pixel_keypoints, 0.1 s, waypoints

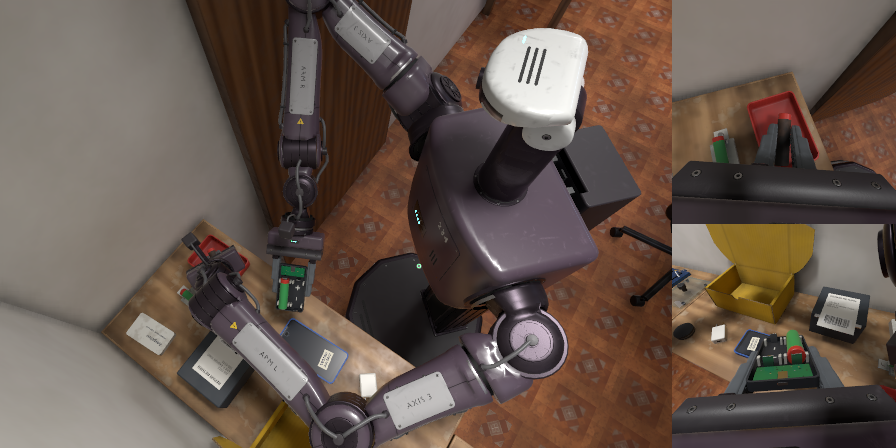R -92 133 889, -11 97 22, -99 -12 5, 58. L -280 79 980, -31 -16 94, 85 -49 19, 16. Base. Camera 1024, 0 -40 -92

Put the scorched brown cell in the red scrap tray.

R461511500472596500439590499 L378557521379540518371547520 B501500500
